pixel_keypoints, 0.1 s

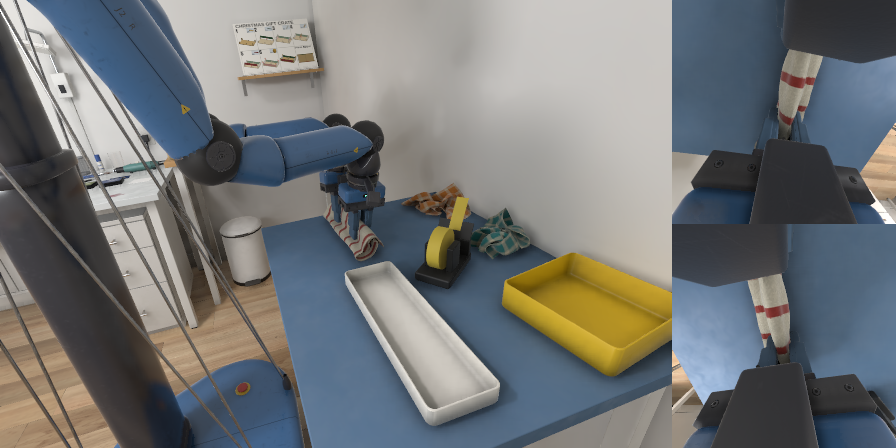R 55 18 808, -2 85 52, 93 -17 32, 18. L 18 -20 901, 8 96 27, -94 17 -31, 19. Base. Camera 397, -10 -90 -42

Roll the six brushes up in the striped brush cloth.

R525439499517510501528506497 L502418499501487501511485498 B500500500
